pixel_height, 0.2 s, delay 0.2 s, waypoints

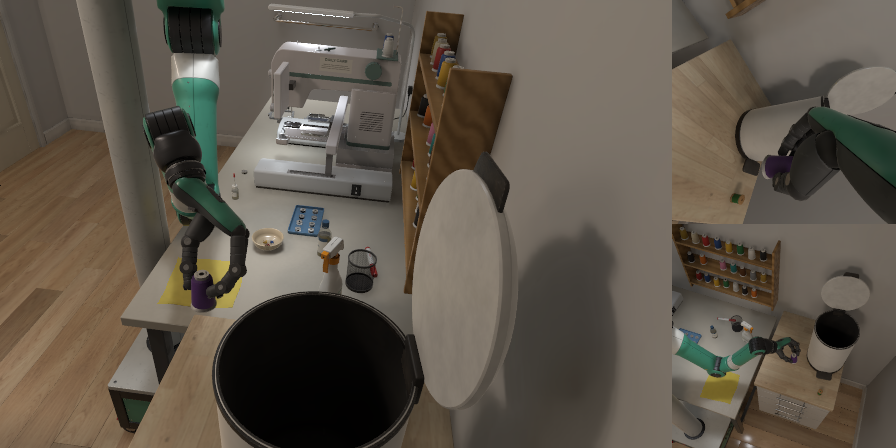R -178 514 569, -18 77 -61, 96 -1 -30, 29, tips 22 32 153, 30 82 155, 6 81 154. Camera 793, 4 56 83, 100 -7 0

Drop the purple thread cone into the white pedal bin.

R220259362499498499485t501511498i500493498m500495498
